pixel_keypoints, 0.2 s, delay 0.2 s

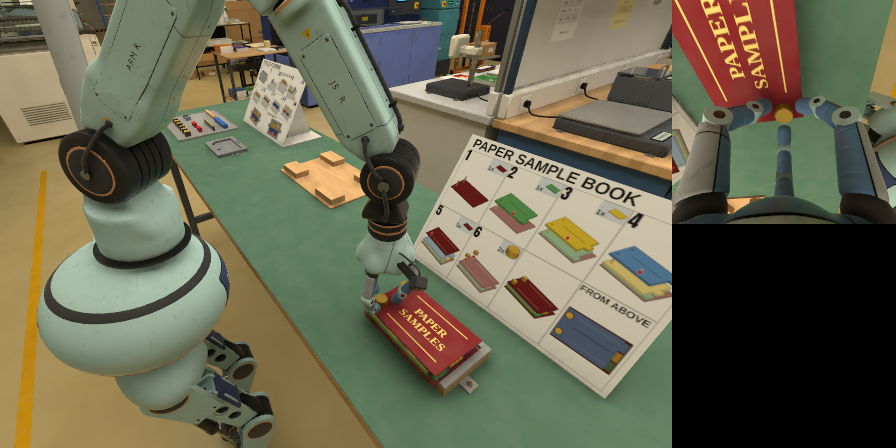R 84 132 605, 3 82 58, -99 -3 10, 33, tips 0 -25 146, 21 11 146, -21 13 146. Base. Camera 527, -2 -82 -58

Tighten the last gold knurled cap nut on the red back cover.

R537478437561567441509564448t500482500i516510500m484509500 B500500500
